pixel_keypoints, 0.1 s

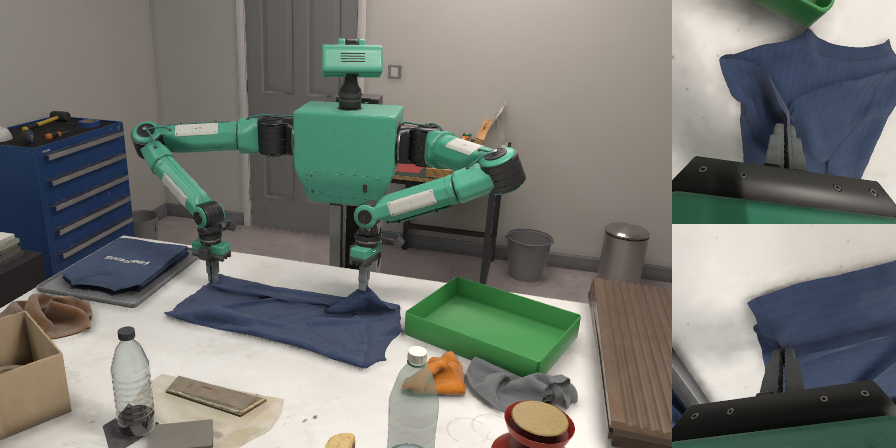R -380 167 1943, -1 93 36, 91 15 -38, 5. L 78 174 1770, -6 97 25, -47 19 -86, 3. Base. Camera 1687, 2 -94 -35

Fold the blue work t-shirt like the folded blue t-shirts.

R375525500373576501382579499 L528529493523591493526590489 B500500500
